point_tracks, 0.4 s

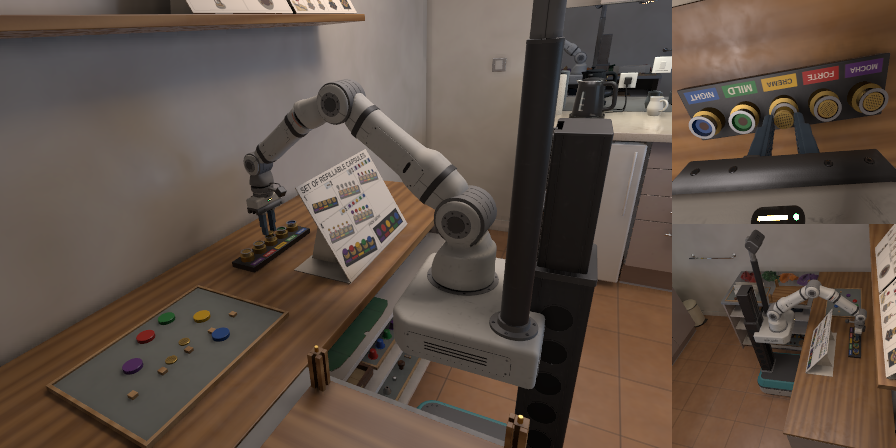R -218 17 1374, 8 91 40, -57 37 -73, 24. Base. Camera 625, -8 -91 -40
0: (262.4, 193.6, 1.326)
1: (272.6, 225.8, 1.390)
2: (263.2, 231.0, 1.357)
base: (0.000, 0.000, 0.000)

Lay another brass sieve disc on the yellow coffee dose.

0: (263.0, 196.3, 1.329)
1: (272.6, 228.6, 1.391)
2: (264.2, 233.3, 1.362)
